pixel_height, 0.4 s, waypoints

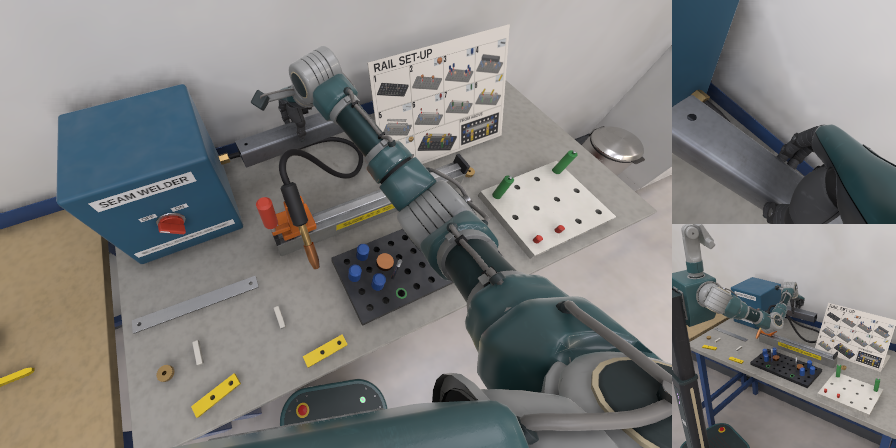R -96 521 573, 1 100 0, -48 0 88, 43, tips 15 18 125, 24 76 126, 6 76 126, -10 43 56, -22 42 51. Base. Head -9 59. Camera 701, 0 86 51, 100 0 0

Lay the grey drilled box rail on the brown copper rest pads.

R298093289500500500485t503543484i498476494m500477492r500499501l500500500 B500499500
